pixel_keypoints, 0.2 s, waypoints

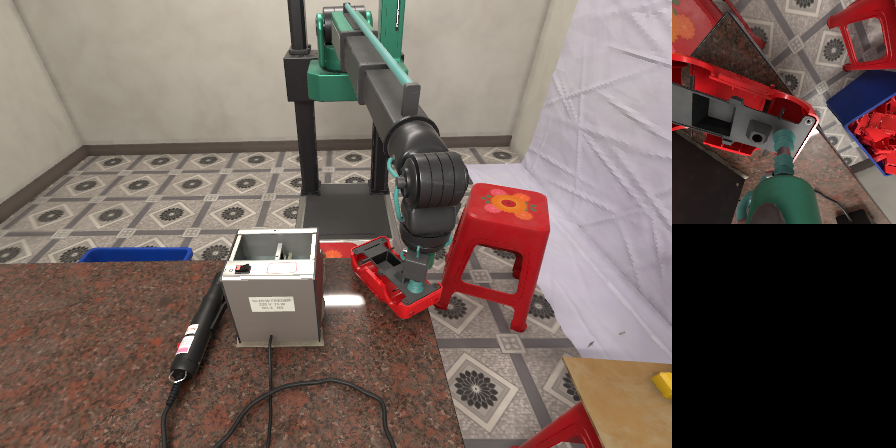R 125 100 551, 2 80 60, 91 23 -34, 0. Camera 465, -3 -80 -60

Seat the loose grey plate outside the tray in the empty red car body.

R588506504560586515596603491
